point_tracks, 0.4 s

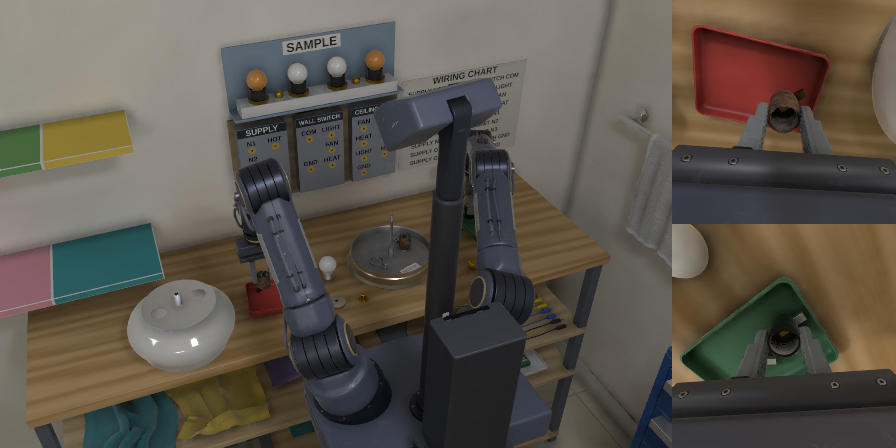R 409 -53 2008, 2 81 58, 14 -58 80, 33. L -189 134 1702, 3 81 58, -94 22 -25, 33. Base. Camera 2042, -3 -81 -58
0: (473.4, 171.9, 1.939)
1: (469.7, 210.6, 1.987)
2: (469.4, 200.9, 2.030)
10: (257.3, 237.8, 1.632)
11: (251.8, 277.3, 1.696)
12: (271.7, 272.5, 1.709)
base: (0.000, 0.000, 0.000)

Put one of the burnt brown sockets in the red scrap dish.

0: (473.5, 171.9, 1.938)
1: (469.8, 210.0, 1.989)
2: (469.5, 201.4, 2.027)
10: (258.2, 240.3, 1.637)
11: (253.8, 279.5, 1.701)
12: (271.4, 275.1, 1.713)
